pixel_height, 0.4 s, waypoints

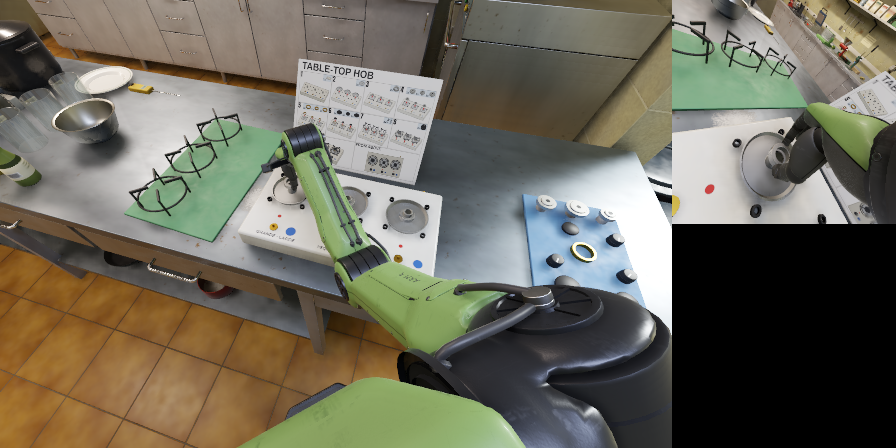R -124 566 549, 0 100 0, -42 0 91, 18, tips 14 24 124, 15 70 125, 6 45 63, -10 44 56. Base. Head -26 54. Camera 672, 0 81 58, 100 0 0

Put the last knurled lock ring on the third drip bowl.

R290182096500500500485t502526492i504475492m500500500r500500500 B500500500 E500500
